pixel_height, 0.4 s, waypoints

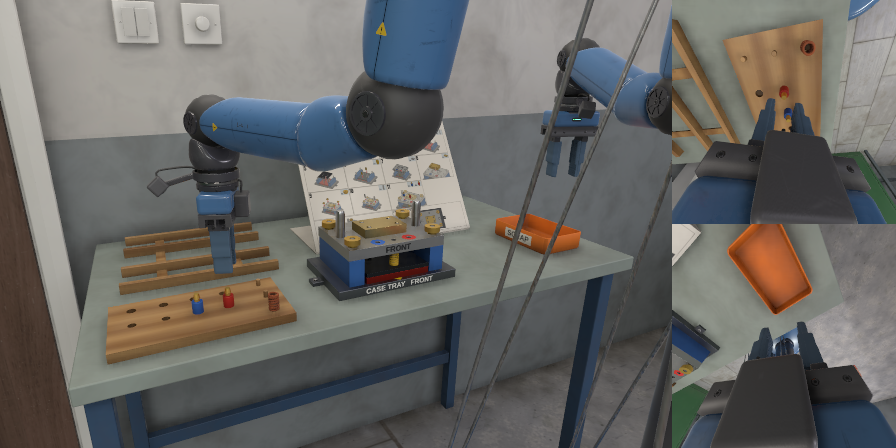R 479 201 959, 0 100 0, 100 0 2, 37. L -183 288 687, 0 100 0, 7 0 -100, 26. Base. Camera 384, 0 31 95, 100 1 0

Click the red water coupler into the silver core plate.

R562169184 L226282057500500501500 B500500500
